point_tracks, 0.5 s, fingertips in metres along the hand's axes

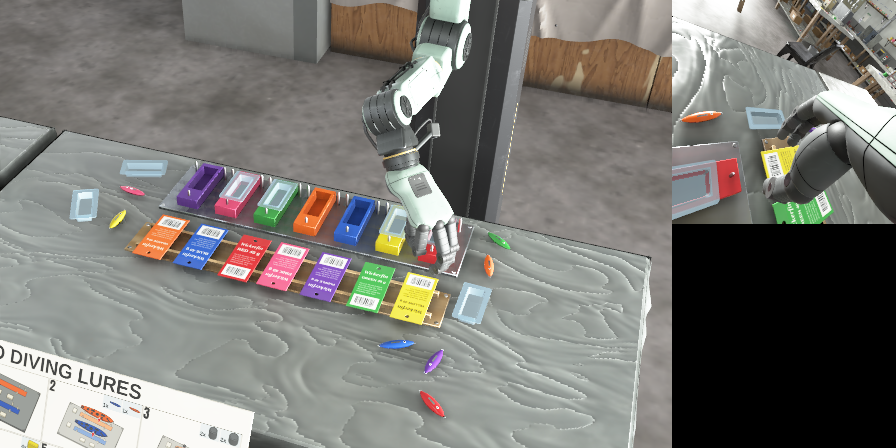R 163 49 1615, -2 80 60, 50 53 -69, 61, tips 19 16 149, 31 96 150, 9 96 150, -13 49 79. Base. Camera 1113, 2 -78 -62
0: (430.8, 195.9, 1.543)
1: (412.9, 238.2, 1.642)
2: (438.4, 262.7, 1.587)
3 thumb: (0.019, 0.016, 0.149)
4 index: (0.031, 0.096, 0.150)
5 middle: (0.009, 0.096, 0.150)
6 ring: (-0.013, 0.049, 0.079)
base: (0.000, 0.000, 0.000)

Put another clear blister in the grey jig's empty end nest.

0: (476.1, 218.8, 1.495)
1: (447.8, 267.3, 1.581)
2: (492.3, 279.4, 1.555)
3 thumb: (0.020, 0.016, 0.149)
